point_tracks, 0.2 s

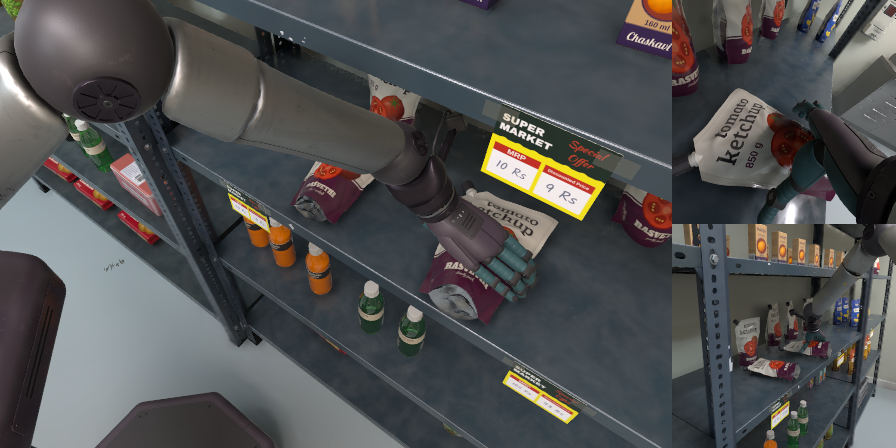R 210 43 743, 19 43 88, 80 46 -39, 96, tips 15 -36 106, 21 129 107, 4 130 108, -13 131 105, -31 124 85. Camera 1583, -5 -60 -80
0: (480.7, 216.6, 0.637)
1: (441.0, 233.8, 0.766)
2: (511.4, 270.9, 0.720)
3: (0.015, -0.036, 0.106)
4: (0.021, 0.129, 0.107)
5: (0.004, 0.130, 0.108)
6: (-0.013, 0.131, 0.105)
7: (-0.031, 0.124, 0.085)

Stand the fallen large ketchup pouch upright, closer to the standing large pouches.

0: (480.1, 220.3, 0.645)
1: (441.2, 236.6, 0.774)
2: (510.9, 273.5, 0.729)
3: (0.015, -0.037, 0.106)
5: (0.004, 0.129, 0.109)
6: (-0.013, 0.131, 0.104)
7: (-0.031, 0.125, 0.084)
